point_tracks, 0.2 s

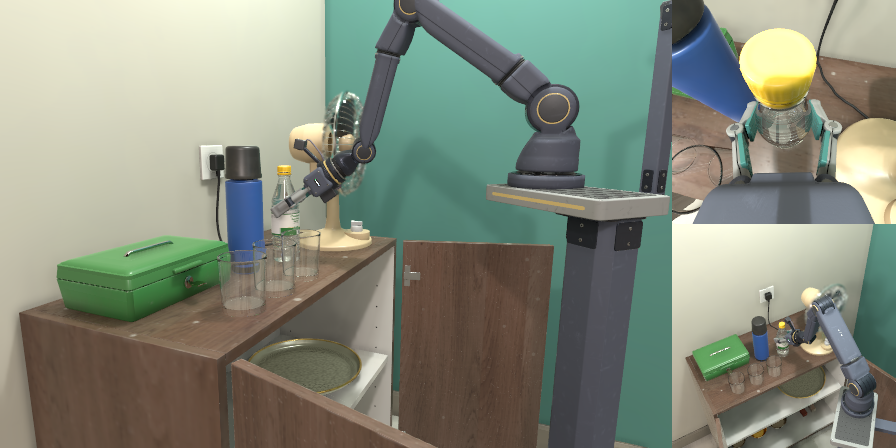R -123 -36 1053, -80 55 23, 15 -19 97, 61. Camera 1080, 0 -98 -18
0: (323.1, 177.4, 1.025)
1: (276.1, 210.2, 1.013)
2: (285.6, 204.8, 1.092)

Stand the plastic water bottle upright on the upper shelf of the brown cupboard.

0: (322.8, 169.6, 1.022)
1: (275.7, 201.9, 1.012)
2: (284.8, 197.3, 1.087)
